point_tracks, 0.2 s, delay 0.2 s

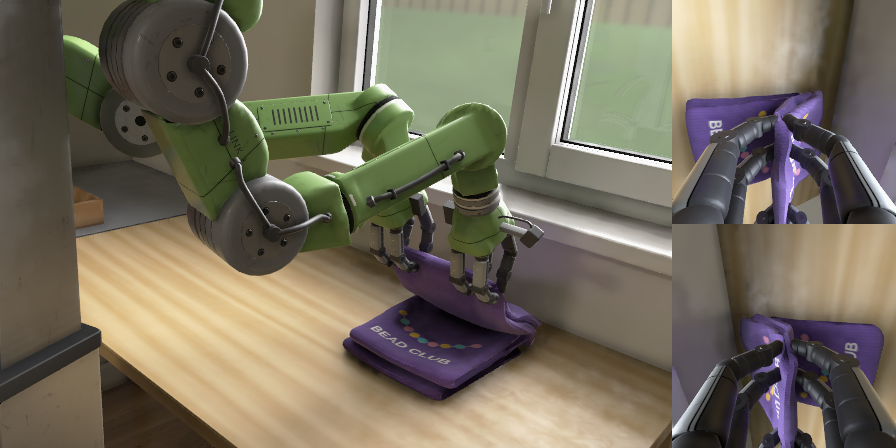R 219 89 942, 22 78 59, -64 57 -51, 4, tips 17 -7 146, 18 13 146, -18 12 147, -18 -8 146. L 114 52 1031, 22 77 59, 64 -57 51, 1, tips 20 5 146, 18 -12 145, -18 -9 146, -18 9 146. Base. Camera 513, 7 -94 -32
0: (478.4, 219.8, 0.871)
1: (490.4, 279.2, 0.948)
2: (481.6, 289.5, 0.936)
3: (0.017, -0.007, 0.146)
4: (0.018, 0.013, 0.146)
5: (-0.018, 0.012, 0.147)
6: (-0.018, -0.008, 0.146)
10: (394.1, 195.7, 0.960)
11: (410.6, 252.2, 1.037)
12: (402.8, 260.1, 1.026)
13: (0.020, 0.005, 0.146)
14: (0.018, -0.012, 0.145)
15: (-0.018, -0.009, 0.146)
16: (-0.018, 0.009, 0.146)
base: (0.000, 0.000, 0.000)

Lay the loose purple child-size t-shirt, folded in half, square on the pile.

0: (466.8, 241.5, 0.863)
1: (479.1, 300.7, 0.939)
2: (471.6, 309.5, 0.929)
3: (0.018, 0.022, 0.127)
4: (0.018, -0.027, 0.119)
5: (-0.018, -0.032, 0.117)
6: (-0.018, 0.032, 0.116)
10: (382.9, 214.7, 0.952)
11: (399.9, 270.9, 1.027)
12: (392.2, 278.6, 1.017)
13: (0.018, -0.024, 0.126)
14: (0.018, 0.028, 0.118)
15: (-0.018, 0.032, 0.116)
16: (-0.018, -0.031, 0.117)
